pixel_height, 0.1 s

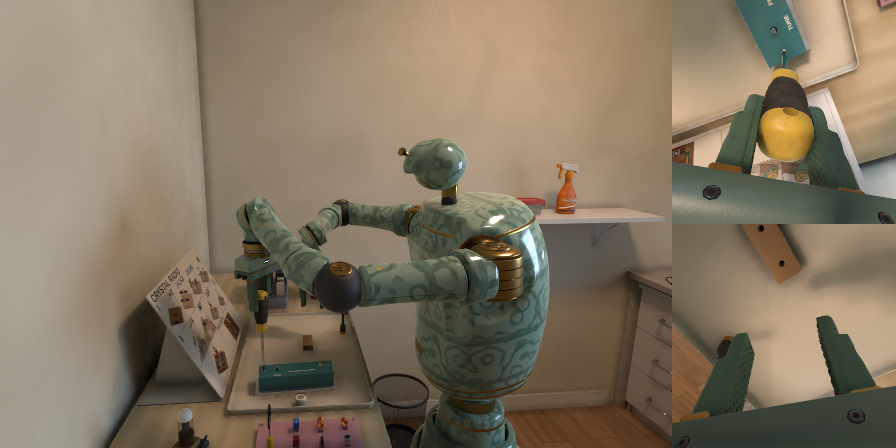R -69 490 1200, 0 100 0, -97 0 24, 48. L -179 383 935, 0 100 0, -50 0 -87, 31. Base. Camera 605, 0 20 98, 100 0 0

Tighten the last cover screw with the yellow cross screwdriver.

R312301120497500501500 L259303219500499500494
